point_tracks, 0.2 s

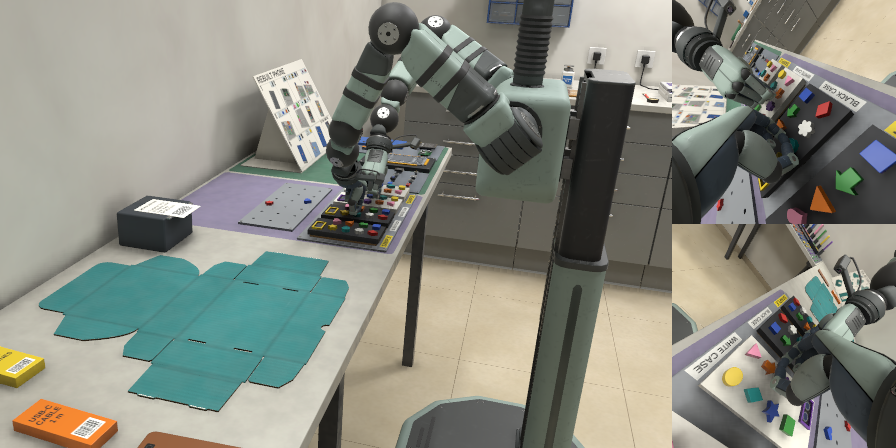R 98 -62 1624, -4 93 35, -28 33 -90, 0, tips 15 33 90, 16 42 91, 6 37 54, -8 36 48. L 47 -22 1548, -3 93 37, -28 35 -90, 0, tips 15 -32 88, 17 -41 89, 5 -37 56, -8 -35 50. Base. Camera 557, 4 -93 -36
0: (378.2, 149.4, 1.581)
1: (376.2, 196.3, 1.633)
2: (374.3, 198.7, 1.615)
3: (0.015, 0.033, 0.090)
4: (0.016, 0.042, 0.091)
5: (0.006, 0.037, 0.054)
6: (-0.008, 0.036, 0.048)
10: (357.5, 163.5, 1.504)
11: (354.0, 214.8, 1.539)
12: (356.2, 211.9, 1.557)
13: (0.015, -0.032, 0.088)
14: (0.017, -0.041, 0.089)
15: (0.005, -0.037, 0.056)
16: (-0.008, -0.035, 0.050)
base: (0.000, 0.000, 0.000)

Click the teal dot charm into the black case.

0: (379.4, 152.0, 1.583)
1: (377.5, 198.7, 1.635)
2: (375.5, 201.2, 1.616)
3: (0.015, 0.038, 0.088)
4: (0.017, 0.039, 0.089)
6: (-0.008, 0.035, 0.048)
10: (357.4, 163.9, 1.504)
11: (354.1, 215.3, 1.538)
12: (356.2, 212.5, 1.556)
13: (0.015, -0.036, 0.089)
14: (0.017, -0.040, 0.089)
15: (0.005, -0.037, 0.057)
